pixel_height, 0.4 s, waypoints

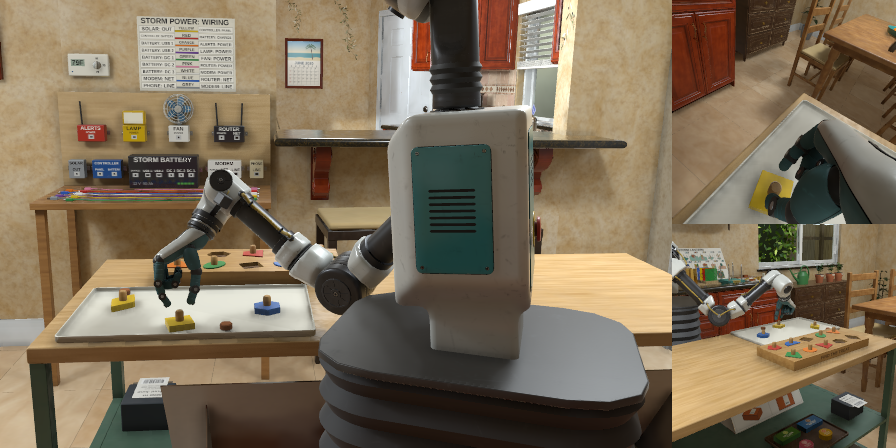R -292 402 1182, 13 93 -35, -93 0 -36, 16, tips 15 25 125, 15 69 125, 7 44 74, -10 40 66, -22 40 59. Base. Camera 461, 0 21 98, 100 -2 0

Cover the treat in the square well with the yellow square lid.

R178311034500500500492t500506500i500495500m500500500r500500499l500500499 B500500500
